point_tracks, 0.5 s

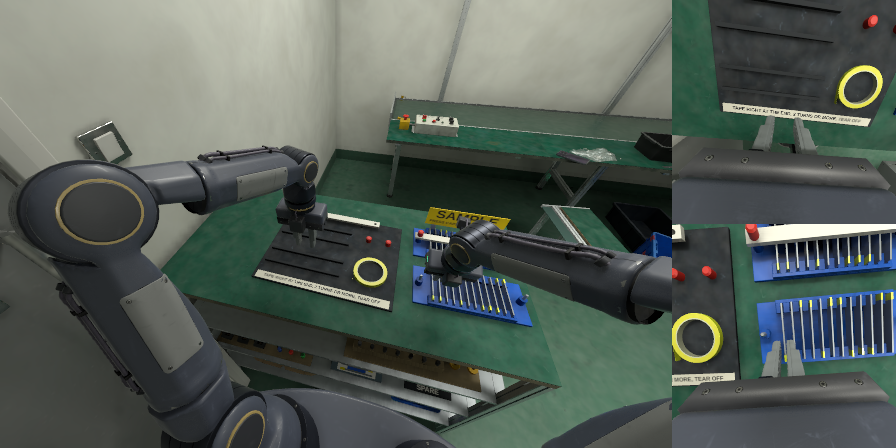R 270 137 644, 7 46 89, 97 16 -17, 8. L -79 45 646, 0 71 70, 97 17 -17, 27. Base. Camera 635, 0 -72 -70
0: (454.9, 260.9, 0.537)
1: (433.0, 274.7, 0.646)
2: (444.1, 276.8, 0.642)
10: (300.3, 205.0, 0.562)
11: (313.4, 241.7, 0.642)
12: (296.4, 238.5, 0.650)
base: (0.000, 0.000, 0.000)

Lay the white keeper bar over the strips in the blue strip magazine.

0: (454.6, 260.2, 0.536)
1: (432.5, 274.0, 0.645)
2: (444.1, 276.2, 0.640)
10: (300.1, 205.1, 0.562)
11: (313.2, 241.7, 0.642)
12: (296.2, 238.5, 0.650)
base: (0.000, -0.001, -0.009)
